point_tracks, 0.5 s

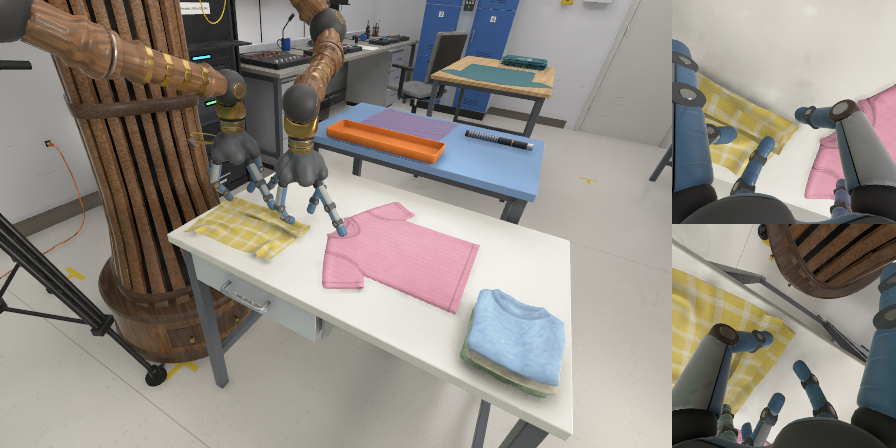R -274 -94 976, -6 82 57, 66 -39 64, 49, tips 0 -35 178, 144 0 159, 0 33 177, -146 0 158. L -92 -28 899, -6 82 57, 67 -39 63, 49, tips 0 35 178, 143 0 161, 0 -34 178, -144 0 159. Base. Camera 1231, 6 -82 -57
0: (234.7, 150.7, 0.908)
1: (228.8, 194.3, 0.954)
2: (249.0, 186.3, 0.998)
3: (0.000, -0.035, 0.178)
4: (0.144, 0.000, 0.159)
5: (0.000, 0.033, 0.177)
6: (-0.146, 0.000, 0.158)
10: (300.0, 170.9, 0.831)
11: (309.3, 207.5, 0.921)
12: (290.1, 217.2, 0.877)
13: (0.000, 0.035, 0.178)
14: (0.143, 0.000, 0.161)
15: (0.000, -0.034, 0.178)
16: (-0.144, 0.000, 0.159)
base: (0.000, 0.000, 0.000)

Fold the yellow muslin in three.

0: (227.8, 146.1, 0.881)
1: (223.0, 190.4, 0.931)
2: (242.3, 183.8, 0.968)
3: (0.000, -0.033, 0.178)
4: (0.146, 0.000, 0.158)
5: (0.000, 0.034, 0.178)
6: (-0.143, 0.000, 0.159)
10: (294.2, 166.7, 0.804)
11: (303.5, 205.6, 0.891)
12: (284.8, 213.9, 0.853)
13: (0.000, 0.034, 0.179)
14: (0.144, 0.000, 0.160)
15: (0.000, -0.034, 0.179)
16: (-0.146, 0.000, 0.158)
